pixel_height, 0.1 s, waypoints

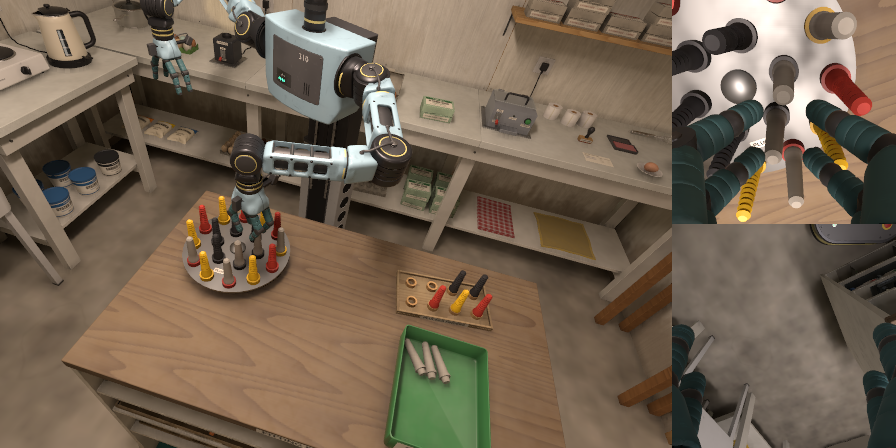R -459 562 1155, 0 100 0, 76 0 -65, 112, tips 19 -66 131, 19 66 131, -19 66 131, -19 -66 131. L -127 672 642, 0 100 0, 81 0 -59, 26, tips 19 22 131, 19 -21 131, -19 -21 131, -19 22 131. Base. Camera 829, 9 70 71, 99 -13 0

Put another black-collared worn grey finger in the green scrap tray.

R171081267500500500500 L251234132499499500501t500498499i500500500m500500500r500500500 B500500500
